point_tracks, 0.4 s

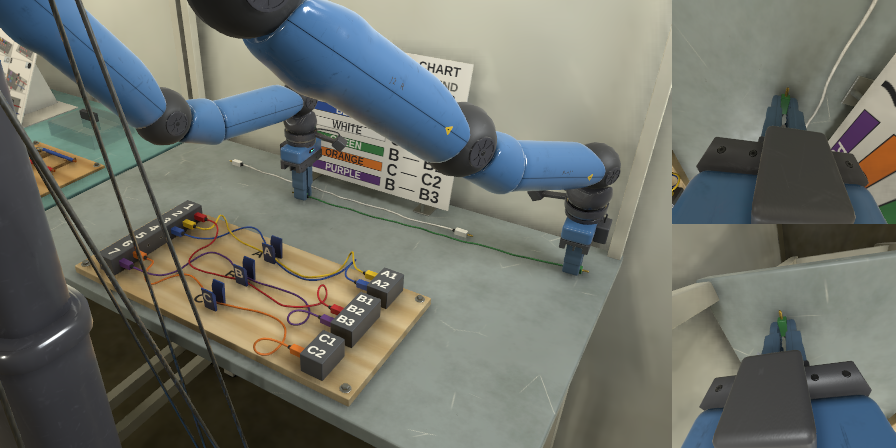R 438 74 1140, 9 75 65, -49 60 -63, 11. L -74 -72 1383, 0 85 53, 48 -46 74, 11. Base. Camera 1534, 0 -85 -53
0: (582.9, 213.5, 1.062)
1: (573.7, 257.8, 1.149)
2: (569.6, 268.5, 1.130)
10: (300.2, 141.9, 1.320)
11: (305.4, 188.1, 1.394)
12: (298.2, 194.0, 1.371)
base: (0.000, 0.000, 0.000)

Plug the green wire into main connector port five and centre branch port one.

0: (583.9, 203.9, 1.052)
1: (574.2, 251.7, 1.136)
2: (571.5, 258.5, 1.123)
10: (299.0, 133.2, 1.308)
11: (303.1, 181.2, 1.379)
12: (298.4, 185.0, 1.364)
